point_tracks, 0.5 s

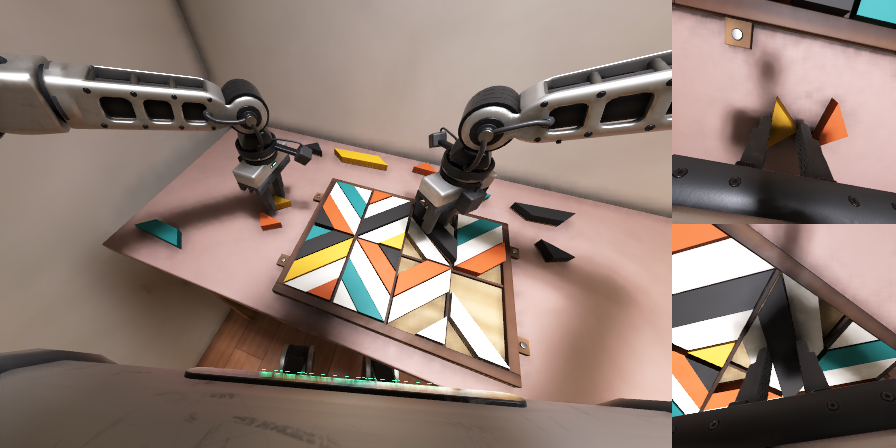R 198 -2 445, 3 62 79, 91 -34 24, 30. L -139 -57 511, 0 58 82, -39 75 -53, 29. Base. Head 4 55. Camera 414, 0 -57 -82
0: (459.3, 174.3, 0.350)
1: (424.5, 226.4, 0.439)
2: (444.5, 217.8, 0.450)
10: (259.6, 154.4, 0.413)
11: (268.1, 205.5, 0.498)
12: (279.7, 190.6, 0.524)
base: (0.000, 0.000, 0.000)
head: (0.070, 0.959)

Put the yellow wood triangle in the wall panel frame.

0: (456.2, 176.0, 0.355)
1: (428.3, 224.3, 0.448)
2: (436.4, 220.9, 0.452)
10: (259.8, 154.8, 0.414)
11: (271.8, 201.2, 0.507)
12: (276.5, 195.1, 0.517)
head: (0.069, 0.958)
